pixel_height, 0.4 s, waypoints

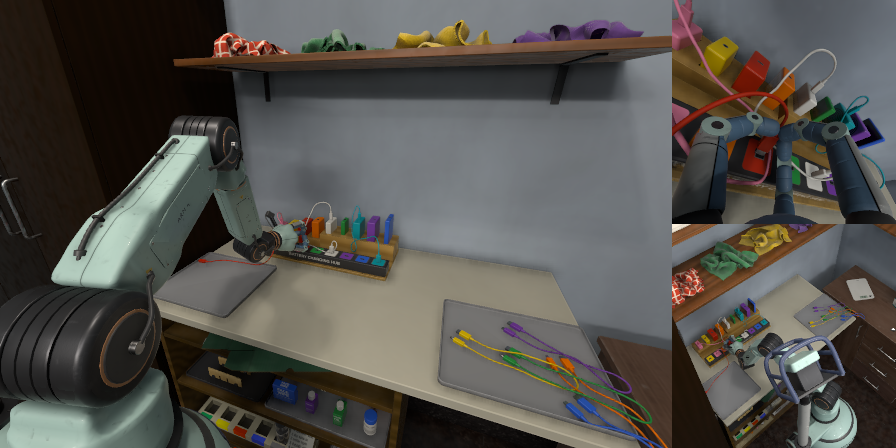R -114 454 968, 50 23 83, 86 -21 -46, 4, tips 0 -14 132, 0 2 132, -12 7 132. Base. Camera 551, 0 40 92, 100 0 0

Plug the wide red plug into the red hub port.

R304233095500500500497t500503498i496497497m504498498 B500500500
